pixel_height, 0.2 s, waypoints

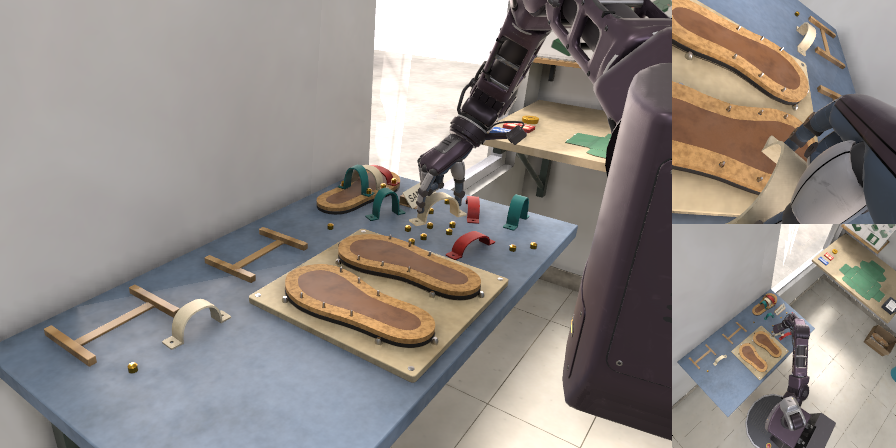R 182 403 910, -1 100 -1, -90 -1 -43, 43, tips 13 0 105, 13 74 105, 5 38 52, -8 35 47, -18 35 43. Base. Camera 513, 1 44 90, 100 -2 0

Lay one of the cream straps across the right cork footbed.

R410220089500453501485t500508501i500491500m500500500r500500500l500500500 B500501500
